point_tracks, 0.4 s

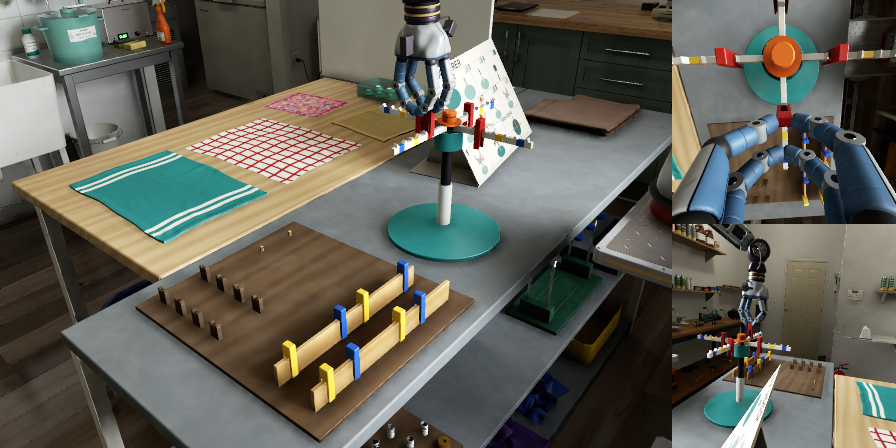R 157 -212 1052, 8 86 50, 72 29 -63, 11, tips 18 -12 145, 18 15 146, -18 4 142, -18 -5 143. Base. Camera 1499, -4 -87 -49
0: (421.3, 37.9, 0.993)
1: (414.9, 104.4, 1.062)
2: (428.8, 107.3, 1.043)
3: (0.018, -0.012, 0.145)
4: (0.018, 0.015, 0.146)
5: (-0.018, 0.004, 0.142)
6: (-0.018, -0.005, 0.143)
base: (0.000, 0.000, 0.000)

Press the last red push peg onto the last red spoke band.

0: (421.0, 54.5, 1.006)
1: (417.0, 119.6, 1.072)
2: (425.9, 121.6, 1.060)
3: (0.018, 0.019, 0.126)
4: (0.018, -0.030, 0.114)
5: (-0.018, -0.031, 0.116)
6: (-0.018, 0.030, 0.116)
